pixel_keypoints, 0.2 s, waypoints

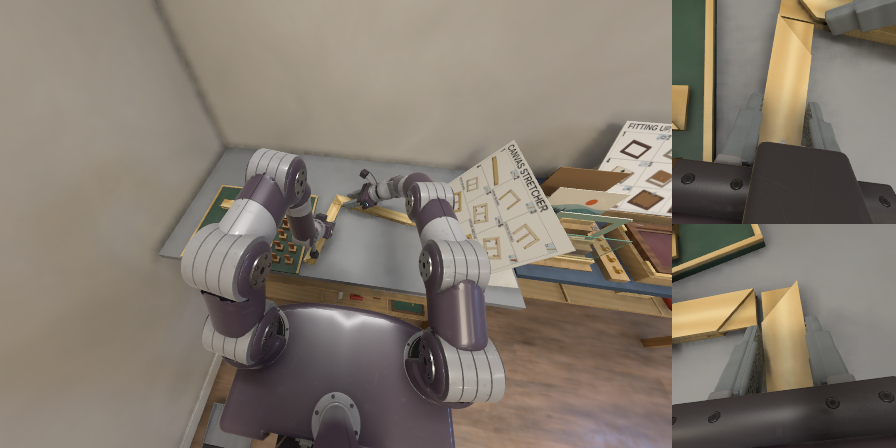R 53 -96 920, -71 14 69, 35 -78 52, 40. L -35 -4 860, 24 -16 96, 94 29 -19, 40. Base. Camera 735, 0 -56 -83

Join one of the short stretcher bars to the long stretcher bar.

R536454500510470503514458496 L481503504493496508488495499 B500500500
